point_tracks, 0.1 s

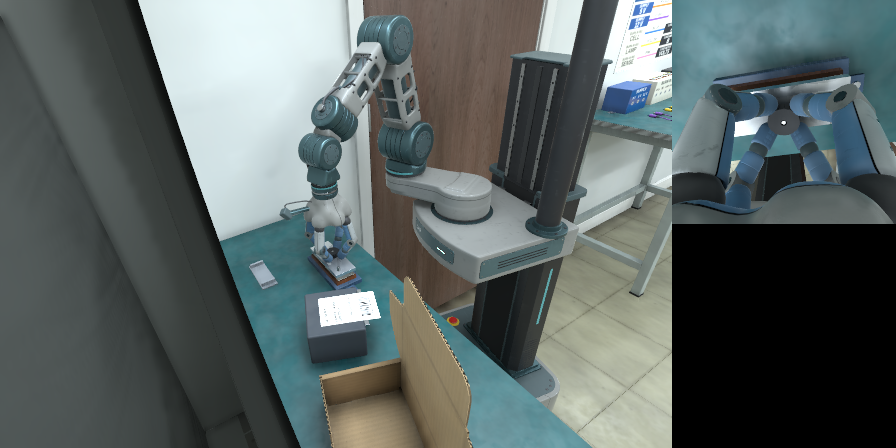R -9 67 932, 9 85 52, 43 -51 75, 26, tips 0 -22 157, 22 0 157, 0 23 158, -23 0 158. Base. Camera 1405, -9 -85 -52
0: (326.1, 208.0, 0.869)
1: (327.2, 255.3, 0.915)
2: (335.3, 244.8, 0.949)
3: (0.000, -0.022, 0.157)
4: (0.022, 0.000, 0.157)
5: (0.000, 0.023, 0.158)
6: (-0.023, 0.000, 0.158)
base: (0.000, 0.000, 0.000)

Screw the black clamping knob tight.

0: (326.1, 208.0, 0.869)
1: (328.0, 253.5, 0.921)
2: (334.0, 246.5, 0.944)
3: (0.000, -0.013, 0.153)
4: (0.007, 0.000, 0.150)
5: (0.000, 0.008, 0.151)
6: (-0.008, 0.000, 0.150)
base: (0.000, 0.000, 0.001)
